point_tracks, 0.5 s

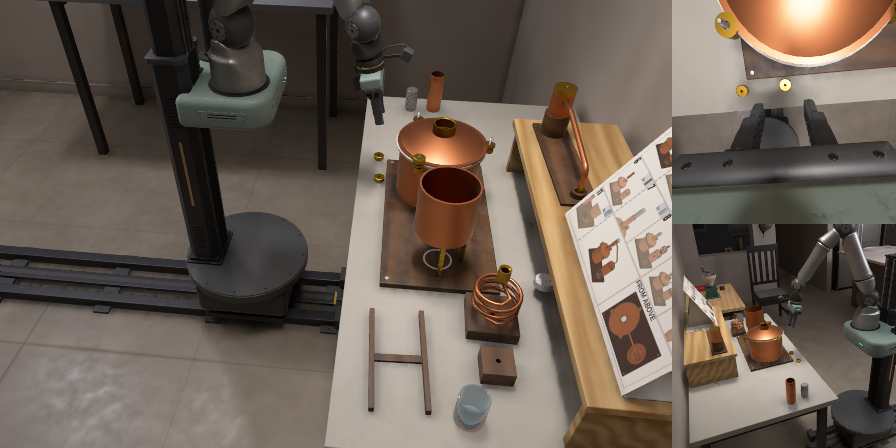R 105 -265 1339, 21 75 63, -10 66 -74, 43. Base. Camera 1596, 1 -75 -67
0: (370.1, 67.1, 1.264)
1: (379.2, 106.5, 1.363)
2: (378.0, 119.8, 1.316)
base: (0.000, 0.000, 0.000)

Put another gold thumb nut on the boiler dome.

0: (369.2, 83.5, 1.291)
1: (378.1, 121.0, 1.390)
2: (376.9, 134.6, 1.344)
